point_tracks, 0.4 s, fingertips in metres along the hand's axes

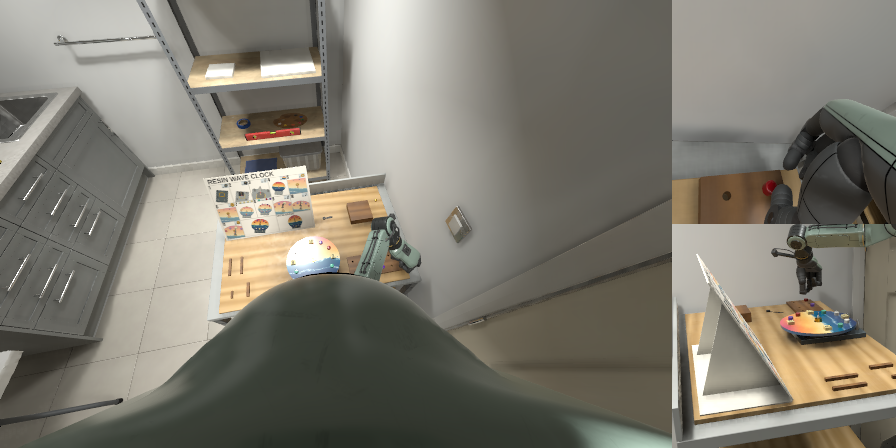R 285 166 979, 0 53 85, 89 39 -24, 9, tips 22 36 129, 24 77 130, 8 52 89, -13 48 80. Base. Camera 968, 0 -53 -85
0: (409.1, 249.5, 0.878)
1: (398.2, 260.2, 0.983)
2: (404.6, 263.1, 0.976)
3 thumb: (0.022, 0.036, 0.129)
4 index: (0.024, 0.077, 0.130)
5 middle: (0.008, 0.052, 0.089)
6 ring: (-0.013, 0.048, 0.080)
base: (0.000, 0.000, 0.000)

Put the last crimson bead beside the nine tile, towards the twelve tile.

0: (408.7, 249.7, 0.879)
1: (398.0, 260.2, 0.985)
2: (404.5, 263.1, 0.978)
